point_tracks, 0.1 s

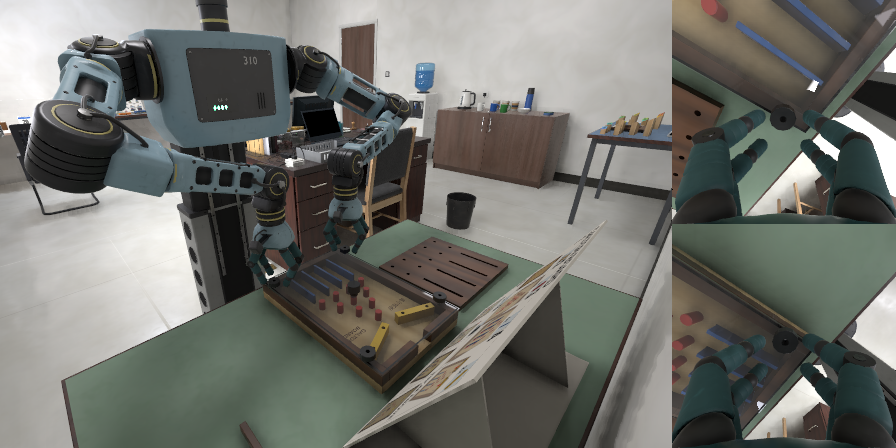R -131 116 749, 3 91 40, -97 -7 22, 38, tips 18 -27 131, 19 27 131, -19 27 131, -19 -27 131. L 27 54 883, 2 91 42, -96 -9 25, 38, tips 19 27 131, 19 -27 131, -19 -27 131, -19 27 131. Base. Camera 1256, -2 -91 -41
0: (271.3, 226.1, 0.700)
1: (288.9, 275.8, 0.742)
2: (265.1, 273.1, 0.755)
3: (0.018, -0.027, 0.131)
4: (0.019, 0.027, 0.131)
5: (-0.019, 0.027, 0.131)
6: (-0.019, -0.027, 0.131)
10: (344.7, 200.9, 0.833)
11: (334.7, 242.0, 0.890)
12: (355.8, 244.3, 0.875)
13: (0.019, 0.027, 0.131)
14: (0.019, -0.027, 0.131)
15: (-0.019, -0.027, 0.131)
16: (-0.019, 0.027, 0.131)
base: (0.000, 0.000, 0.000)

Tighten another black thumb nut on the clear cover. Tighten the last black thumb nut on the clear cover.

0: (265.8, 226.3, 0.698)
1: (283.8, 271.5, 0.758)
2: (258.9, 277.9, 0.737)
4: (0.019, 0.028, 0.131)
5: (-0.019, 0.026, 0.131)
6: (-0.019, -0.026, 0.131)
10: (340.0, 201.1, 0.832)
11: (330.6, 245.5, 0.873)
12: (350.7, 241.2, 0.892)
13: (0.019, 0.028, 0.131)
15: (-0.019, -0.026, 0.131)
